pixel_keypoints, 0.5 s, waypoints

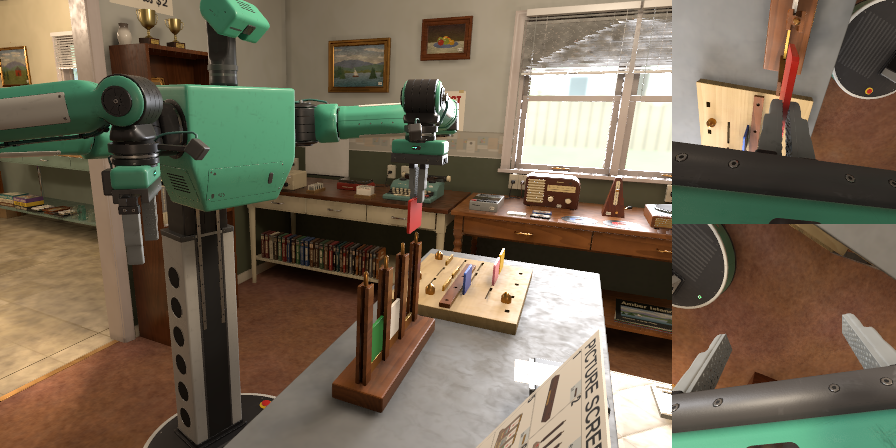R -291 29 701, -1 97 25, 20 25 -95, 110. L 176 -59 1003, -1 97 25, -89 -12 44, 5. Base. Camera 527, 1 -97 -25

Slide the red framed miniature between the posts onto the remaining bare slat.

R301409500 L580379487571463486580465489 B500500500
